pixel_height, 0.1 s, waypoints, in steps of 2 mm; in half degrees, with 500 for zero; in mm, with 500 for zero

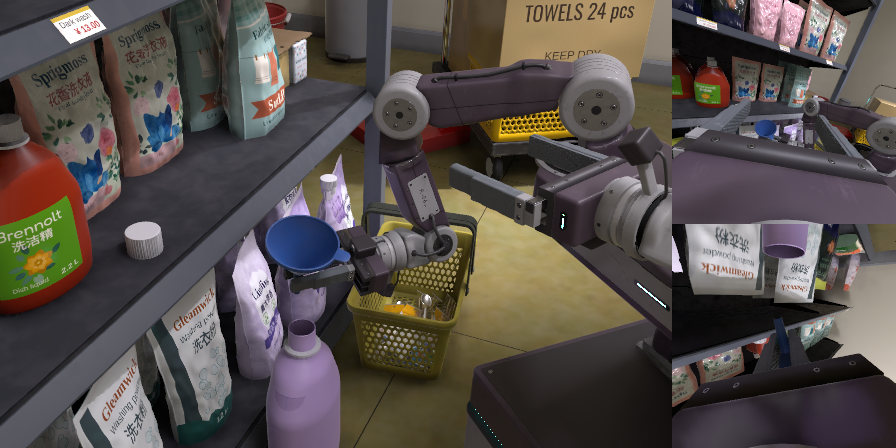R -67 717 1007, -90 0 -43, 41 28 -87, 17. L 178 372 736, -58 7 81, 81 -1 59, 110. Camera 1154, 0 52 85, 100 0 0

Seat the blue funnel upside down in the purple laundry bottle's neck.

R294289207484499491483 L501161391500500500500
